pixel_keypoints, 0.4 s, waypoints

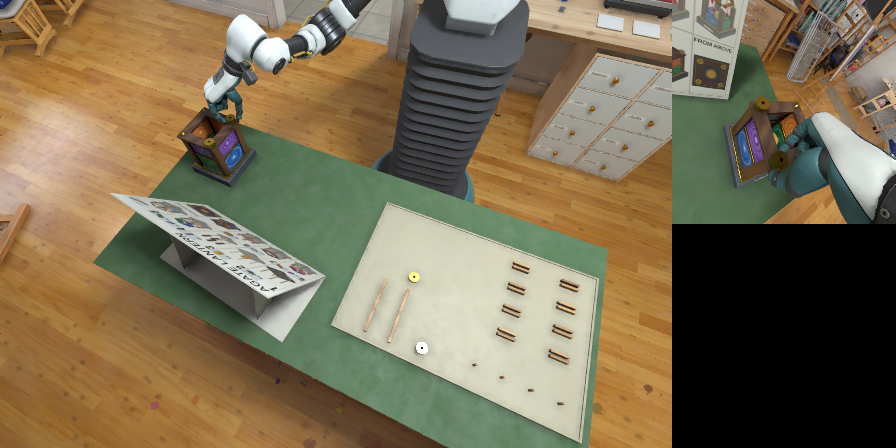R -292 -295 909, 4 45 89, -95 29 -11, 16, tips 16 25 125, 16 68 126, 7 45 69, -10 42 62, -21 40 56. Base. Camera 823, -4 -47 -88

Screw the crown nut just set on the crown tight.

R378285500397338499391341501t486511499i513490499m500500499r500500500l500500500 B500500500
